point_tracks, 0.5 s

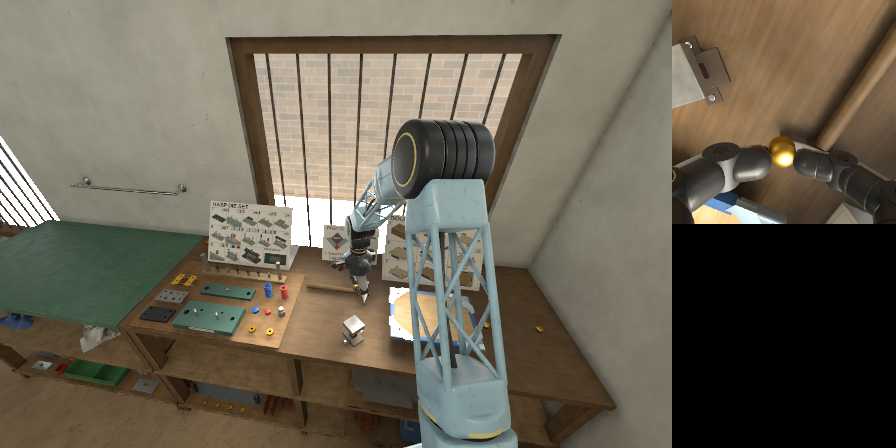R 78 239 986, 0 84 55, -27 -53 81, 16, tips 0 -22 157, 30 111 168, 0 17 159, -30 111 168. Base. Head -12 33. Camera 870, 0 -83 -55
0: (356.7, 261.8, 0.920)
1: (356.9, 288.9, 0.972)
2: (353.8, 282.1, 1.001)
3: (0.000, -0.022, 0.157)
4: (0.030, 0.111, 0.168)
5: (0.000, 0.017, 0.159)
6: (-0.030, 0.111, 0.168)
base: (0.000, 0.000, 0.000)
head: (-0.212, 0.584)

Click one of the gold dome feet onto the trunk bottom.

0: (367.0, 261.7, 0.921)
1: (364.2, 287.4, 0.978)
2: (366.1, 283.6, 0.994)
3: (0.000, -0.020, 0.156)
5: (0.000, 0.014, 0.158)
6: (-0.030, 0.111, 0.167)
